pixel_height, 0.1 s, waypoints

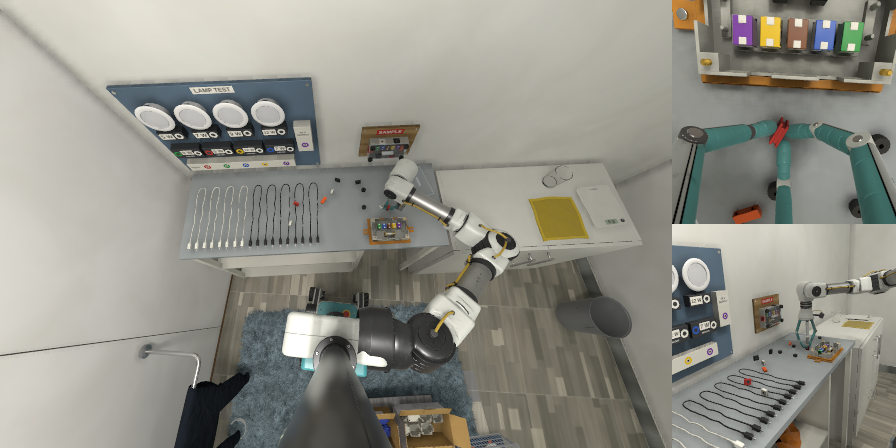R 235 1019 454, 0 100 0, -91 0 40, 11, tips 0 -15 200, 6 5 200, -11 6 199. Base. Camera 1041, 0 94 34, 100 0 0

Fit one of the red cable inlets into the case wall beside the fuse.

R386206022500500500489t500511496i488492494m513494496 B500500500
